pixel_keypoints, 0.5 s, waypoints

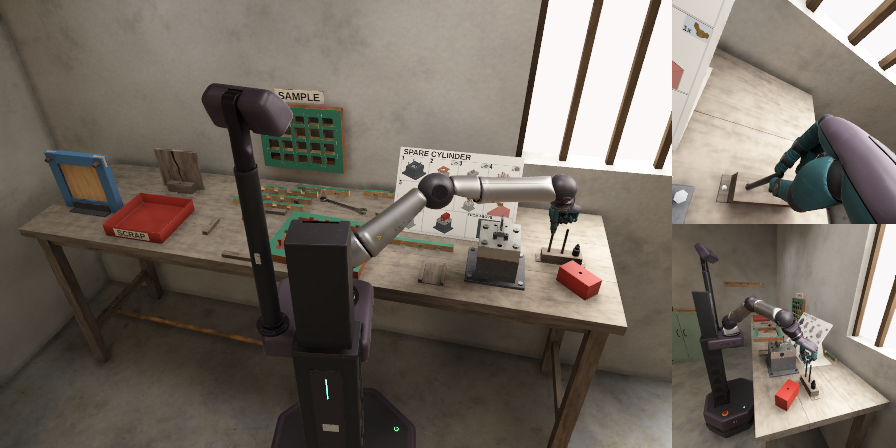R 687 14 1556, 5 82 57, 60 -48 64, 0, tips 15 37 125, 16 56 126, 6 43 74, -10 40 65, -22 39 59. Base. Camera 1055, -5 -82 -57

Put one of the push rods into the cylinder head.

R727437482t501509498i501492498m500500494r500500496l501501495 B500500500
